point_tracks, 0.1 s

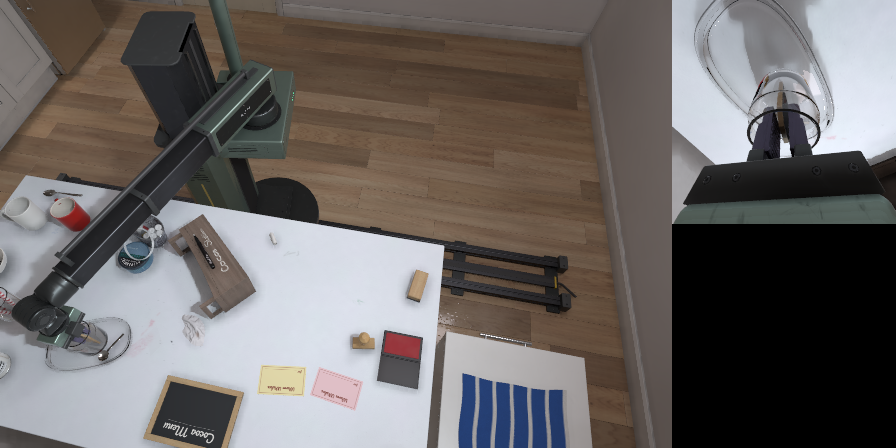R -699 301 1115, 3 51 86, 21 -85 49, 14. Base. Camera 1426, -3 -51 -86
0: (50.2, 320.3, 1.012)
1: (74.4, 339.9, 1.107)
2: (80.9, 327.6, 1.124)
base: (0.000, 0.000, 0.000)

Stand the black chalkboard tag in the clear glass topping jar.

0: (45.3, 317.9, 0.997)
1: (70.4, 338.0, 1.092)
2: (77.0, 325.6, 1.109)
